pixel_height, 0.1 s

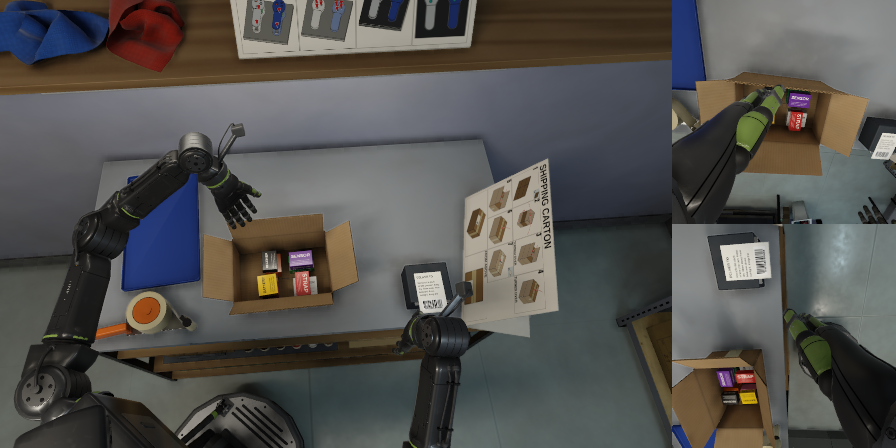R 116 941 255, -67 48 56, 43 87 -23, 30, tips 55 104 74, 27 144 97, 4 154 102, -18 145 97, -40 122 85. L -158 906 462, 73 47 -50, 33 -88 -35, 29, tips 56 -104 74, 27 -143 97, 4 -153 102, -18 -145 97, -40 -124 85. Base. Camera 1237, 1 90 44, 100 -1 0

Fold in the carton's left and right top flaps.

R385308296500500500501t500500500i500499500m500500500r501500500l500500499 L265216332500500500501t499500500i500501501m500500500r500500500l500499499 B504470545
